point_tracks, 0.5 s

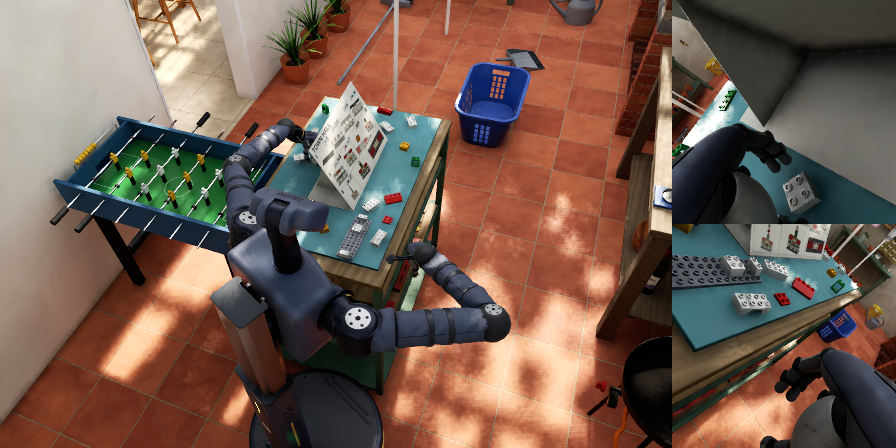R 257 141 1831, 7 64 77, -4 -77 64, 44, tips 15 17 124, 24 77 126, 6 76 125, -10 40 66, -21 39 59. L -82 -273 2230, 7 65 76, -79 50 -36, 56, tips 15 -11 124, 24 -82 125, 6 -82 125, -10 -40 66, -22 -39 60. Base. Camera 2437, -7 -65 -76
0: (414.3, 243.4, 1.739)
1: (414.0, 273.6, 1.810)
2: (411.5, 257.8, 1.852)
3: (0.015, 0.017, 0.124)
4: (0.024, 0.077, 0.126)
5: (0.006, 0.076, 0.125)
6: (-0.010, 0.040, 0.066)
7: (-0.021, 0.039, 0.059)
10: (311.7, 132.2, 2.139)
11: (307.0, 159.5, 2.217)
12: (322.2, 150.9, 2.244)
13: (0.015, -0.011, 0.124)
14: (0.024, -0.082, 0.125)
15: (0.006, -0.082, 0.125)
16: (-0.010, -0.040, 0.066)
17: (-0.022, -0.039, 0.060)
base: (0.000, 0.000, 0.000)

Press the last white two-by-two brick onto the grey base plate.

0: (414.3, 243.4, 1.739)
1: (414.0, 273.7, 1.811)
2: (411.5, 257.8, 1.852)
7: (-0.021, 0.039, 0.060)
10: (312.6, 135.9, 2.152)
11: (312.3, 160.5, 2.237)
12: (318.7, 156.8, 2.249)
13: (0.015, -0.032, 0.125)
14: (0.024, -0.061, 0.126)
15: (0.006, -0.061, 0.125)
17: (-0.021, -0.039, 0.060)
